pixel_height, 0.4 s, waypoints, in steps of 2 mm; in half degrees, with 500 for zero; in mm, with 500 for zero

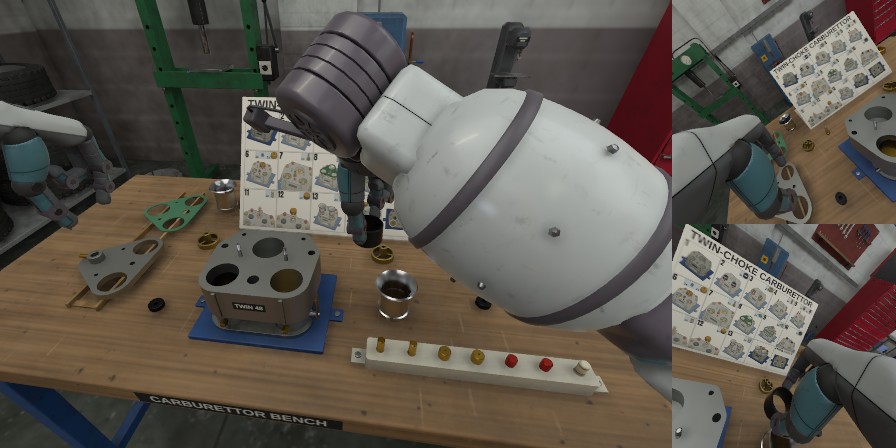R 46 277 391, 3 100 4, 48 -5 88, 24, tips 21 27 153, 22 88 154, 9 55 79. L -369 239 384, 0 100 1, -19 1 -98, 23, tips 21 -28 153, 23 -88 154, 9 -54 93. Camera 1284, -1 59 81, 100 1 0

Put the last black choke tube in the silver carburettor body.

R299232512499496501485t502523495i503478495m500500500 L083203522500500500499t500500500i500500500m500500500
